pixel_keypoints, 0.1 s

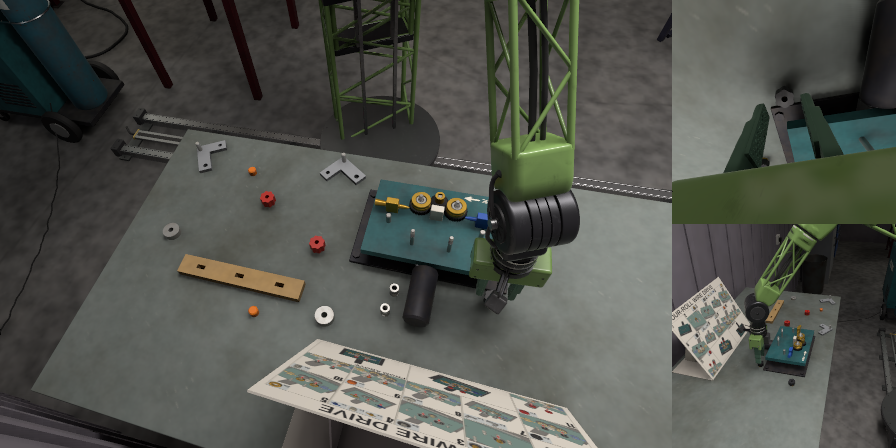R 279 120 793, 10 53 84, -97 -13 20, 42. Base. Camera 1648, -10 -53 -84

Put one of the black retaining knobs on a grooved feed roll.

R671554505674605504639597504 B500500500
